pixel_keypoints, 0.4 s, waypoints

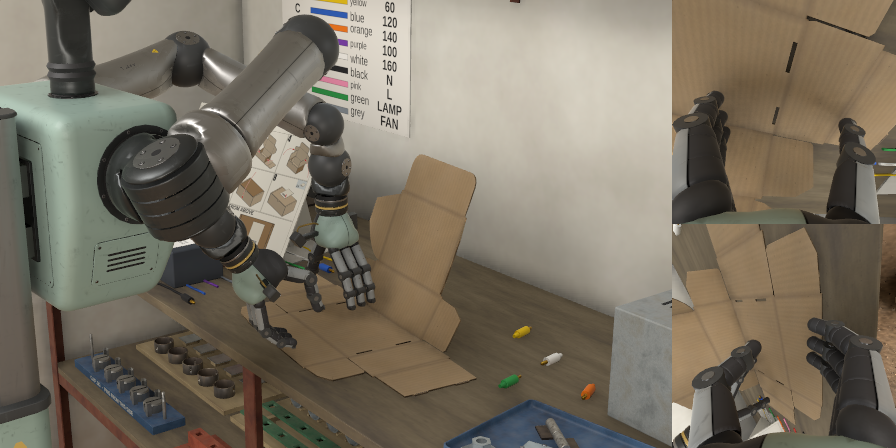R -59 156 1784, 57 67 46, -72 69 -11, 53, tips 0 -36 145, 23 35 147, 0 35 147, -23 35 147. L -1 115 2015, 4 94 33, -62 -23 75, 126, tips 0 76 145, 23 -74 146, 0 -74 146, -23 -74 146. Base. Camera 1591, -1 -96 -30

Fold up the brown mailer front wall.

R419570499478619499448663500t500500500i500500500m500501500r500500500 L495500499474576499523608499t500499500i500501500m500500500r500500500 B499509483
